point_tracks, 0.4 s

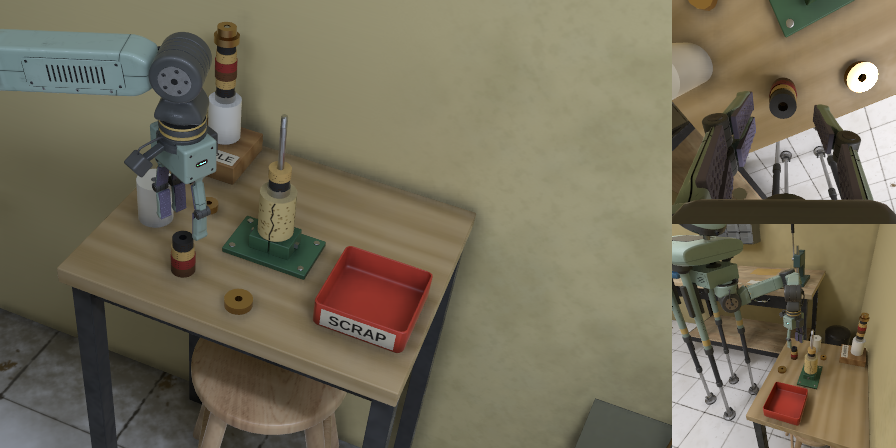R -217 -12 1259, -9 75 65, 67 53 -52, 57. Camera 920, 10 -76 -64
0: (182.3, 147.2, 1.180)
1: (169.0, 200.8, 1.279)
2: (200.1, 228.9, 1.239)

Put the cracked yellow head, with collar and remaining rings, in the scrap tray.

0: (197.9, 127.6, 1.152)
1: (198.0, 172.0, 1.268)
2: (236.0, 204.1, 1.221)
